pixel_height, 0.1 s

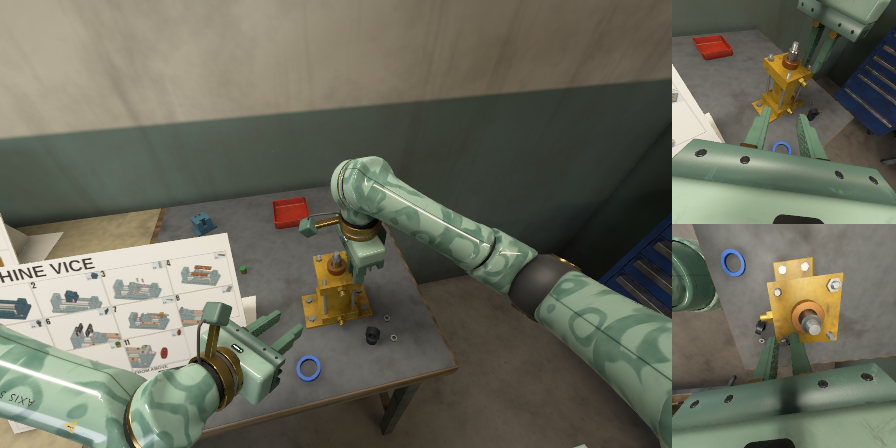R 39 453 338, 0 100 0, -33 0 95, 17. L -85 446 226, 46 49 74, 85 0 -53, 36. Base. Head -13 44. Camera 620, 0 69 72, 100 0 0

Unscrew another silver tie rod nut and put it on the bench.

R355273166499501500510 L284325174 B500500500
